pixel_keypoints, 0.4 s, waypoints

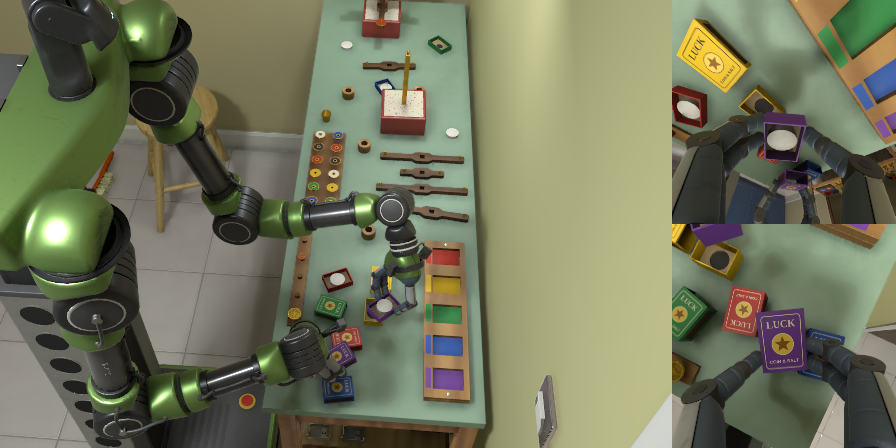R -13 290 1623, 35 45 82, 44 70 -57, 43, tips 0 -30 145, 12 30 147, -12 30 146. L 122 171 1691, -20 73 66, 60 62 -51, 38, tips 0 28 145, 12 -28 147, -12 -28 147. Base. Camera 2259, 0 -63 -77

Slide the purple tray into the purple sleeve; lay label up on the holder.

R472673500487687498497714503t500509498i500493499m500492499 L563611471551674476543650474t500491498i500509498m500509498 B500500500
